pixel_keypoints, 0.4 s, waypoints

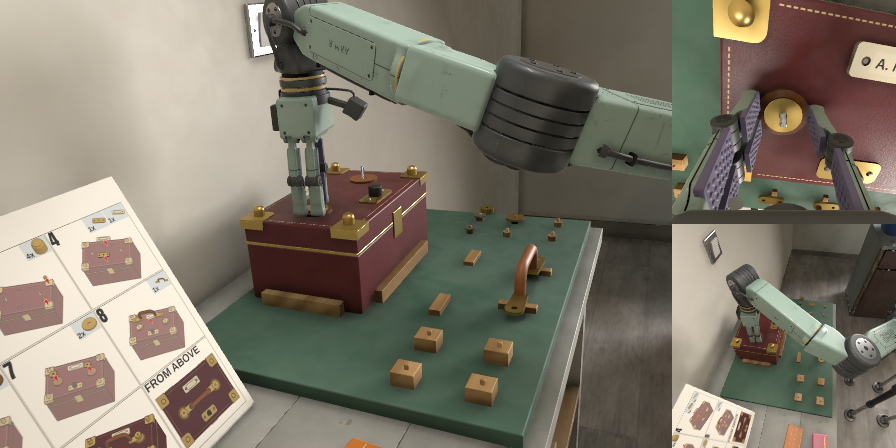R -30 -39 878, 9 94 34, 30 -35 89, 41. Camera 1223, -8 -94 -34

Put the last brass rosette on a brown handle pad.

R475308497476443497490425497
